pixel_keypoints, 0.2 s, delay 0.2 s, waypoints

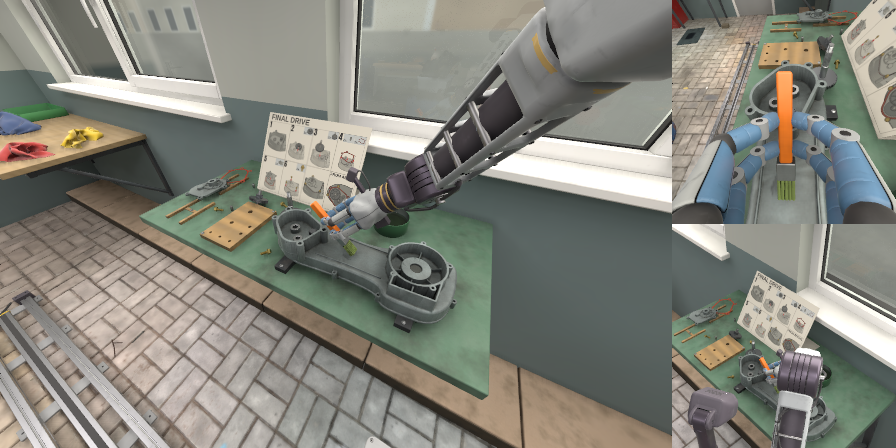R -9 0 565, -71 32 63, 41 -54 74, 9, tips 19 -11 146, 18 14 146, -18 14 145, -18 -11 145. Base. Head 29 39. Camera 491, 0 -78 -63

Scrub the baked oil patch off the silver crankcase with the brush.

R549475492506505496509498485t500530481i500457470m500459473r500541472 B500500500
